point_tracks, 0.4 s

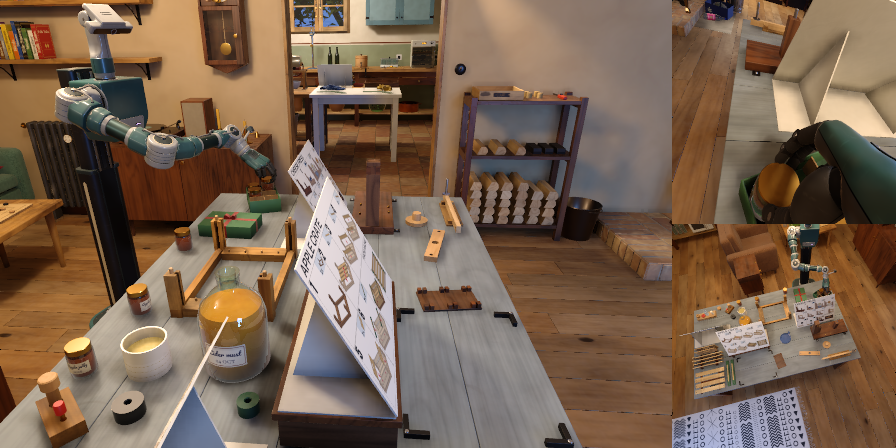R -285 -191 1849, 19 74 64, 86 19 -47, 42, tips 15 17 124, 24 74 125, 6 75 126, -10 43 56, -22 42 51. Base. Camera 656, -1 -92 -40
0: (257.3, 152.2, 1.772)
1: (260.1, 175.7, 1.864)
2: (272.0, 177.8, 1.835)
3: (0.015, 0.017, 0.124)
4: (0.024, 0.074, 0.125)
5: (0.006, 0.075, 0.126)
6: (-0.010, 0.043, 0.056)
7: (-0.022, 0.042, 0.051)
base: (0.000, 0.000, 0.000)

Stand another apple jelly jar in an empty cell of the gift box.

0: (257.4, 154.8, 1.776)
1: (261.6, 178.4, 1.865)
2: (270.6, 180.0, 1.843)
3: (0.018, 0.039, 0.119)
4: (0.023, 0.064, 0.123)
5: (0.006, 0.064, 0.123)
7: (-0.021, 0.042, 0.051)
